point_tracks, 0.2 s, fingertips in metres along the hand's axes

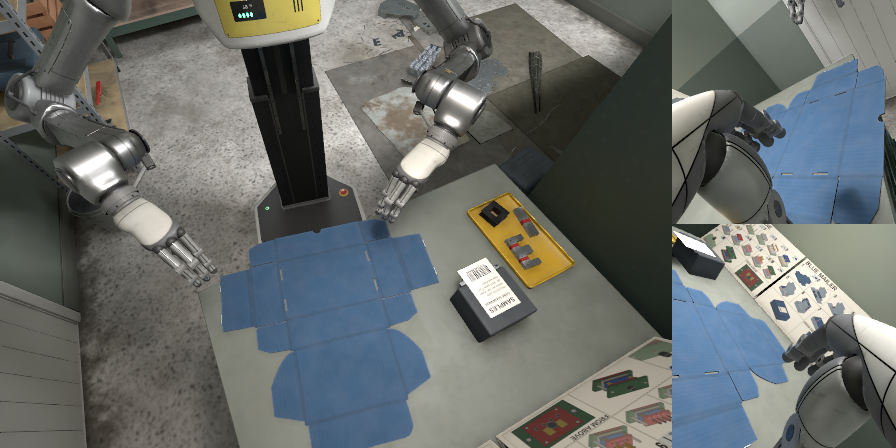R -287 69 664, 25 67 70, 74 33 -58, 104, tips 9 -10 133, 25 112 135, 7 113 135, -11 113 131. L 142 -58 764, -14 66 74, 66 -50 57, 104, tips 9 10 133, 25 -112 135, 6 -113 135, -11 -113 131. Base. Camera 766, -3 -51 -86
0: (152.8, 216.0, 0.581)
1: (176.0, 246.0, 0.700)
2: (206.8, 270.3, 0.628)
3 thumb: (0.009, -0.010, 0.133)
4 index: (0.025, 0.112, 0.135)
5 middle: (0.007, 0.113, 0.135)
6 ring: (-0.011, 0.113, 0.131)
10: (413.5, 155.2, 0.676)
11: (411.4, 186.1, 0.800)
12: (381.7, 210.7, 0.729)
13 thumb: (0.009, 0.010, 0.133)
14 index: (0.025, -0.112, 0.135)
15 middle: (0.006, -0.113, 0.135)
16 ring: (-0.011, -0.113, 0.131)
base: (0.000, 0.000, 0.000)

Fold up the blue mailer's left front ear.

0: (178.3, 208.2, 0.614)
1: (194.8, 237.0, 0.734)
2: (232.5, 254.4, 0.672)
10: (413.5, 155.3, 0.676)
11: (411.4, 186.2, 0.800)
12: (381.6, 210.7, 0.729)
